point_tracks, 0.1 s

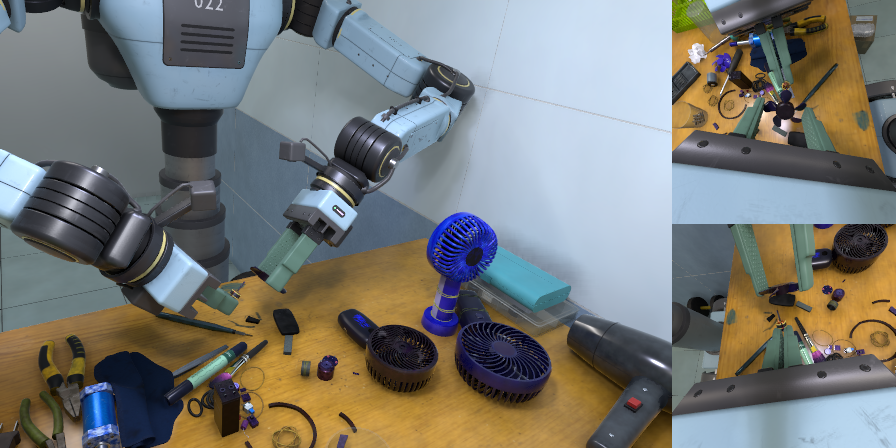R -136 93 547, 43 49 76, 68 37 -63, 3. L -81 64 574, -60 79 -17, -37 -9 92, 53. Camera 405, 12 -90 -42
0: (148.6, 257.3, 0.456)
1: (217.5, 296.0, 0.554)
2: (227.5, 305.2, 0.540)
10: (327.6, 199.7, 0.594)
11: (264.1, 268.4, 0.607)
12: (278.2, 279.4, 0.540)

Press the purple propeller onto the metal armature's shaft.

0: (148.6, 257.7, 0.456)
1: (217.9, 296.9, 0.554)
2: (226.9, 305.1, 0.541)
10: (327.6, 200.1, 0.594)
11: (264.9, 269.5, 0.603)
12: (277.1, 279.0, 0.545)
